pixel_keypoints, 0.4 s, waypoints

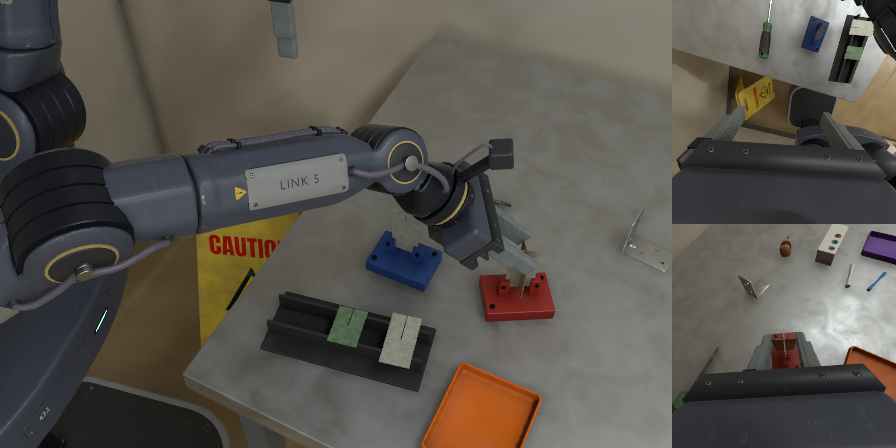R 216 29 884, 75 43 51, 3 75 -67, 35. L -35 -237 861, 4 65 76, -29 73 -62, 110. Camera 1663, -4 -65 -76

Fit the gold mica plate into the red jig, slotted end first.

R614470503681527490683547516 L460094500450238500486145500
